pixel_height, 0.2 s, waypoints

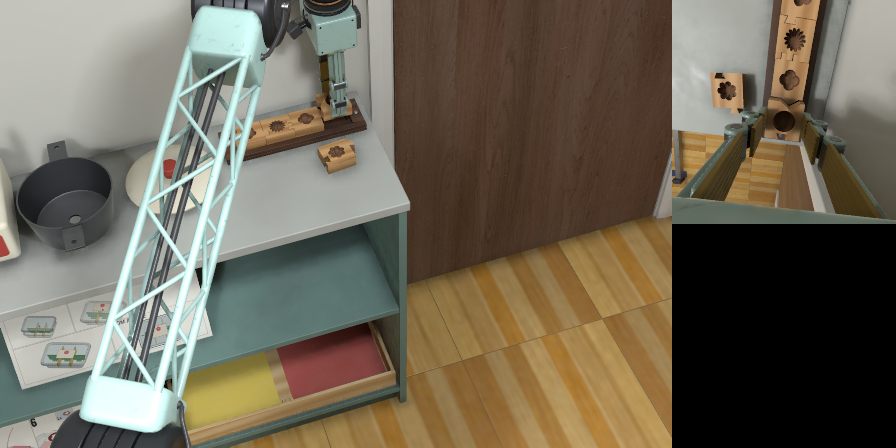R -79 1443 1550, 0 100 0, -30 0 95, 54. Camera 1521, -4 77 64, 100 5 0

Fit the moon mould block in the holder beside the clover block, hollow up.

R333097073500500500488
